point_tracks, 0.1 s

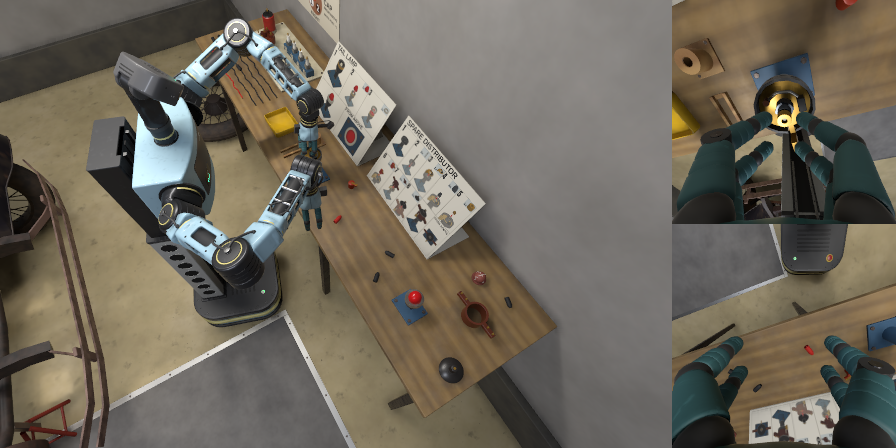R -79 -36 1162, 0 49 87, -19 -86 48, 84, tips 19 -50 131, 19 50 131, -19 50 131, -19 -50 131. L -109 -279 1370, -12 51 85, 22 85 -48, 24, tips 19 20 131, 19 -20 131, -19 -20 131, -19 20 131. Base. Camera 1219, 0 -49 -87
0: (307.6, 190.2, 1.057)
1: (312.6, 225.9, 1.137)
2: (307.3, 198.1, 1.186)
3: (0.019, -0.050, 0.131)
4: (0.019, 0.050, 0.131)
5: (-0.019, 0.050, 0.131)
6: (-0.019, -0.050, 0.131)
10: (307.5, 124.3, 1.267)
11: (306.8, 152.5, 1.359)
12: (304.7, 143.6, 1.380)
13: (0.019, 0.020, 0.131)
14: (0.019, -0.020, 0.131)
15: (-0.019, -0.020, 0.131)
16: (-0.019, 0.020, 0.131)
base: (0.000, 0.000, 0.000)

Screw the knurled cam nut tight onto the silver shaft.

0: (307.6, 190.2, 1.056)
1: (312.7, 225.8, 1.137)
2: (307.3, 197.9, 1.186)
10: (307.4, 124.5, 1.266)
11: (308.8, 153.1, 1.357)
12: (303.3, 145.1, 1.376)
14: (0.019, -0.020, 0.132)
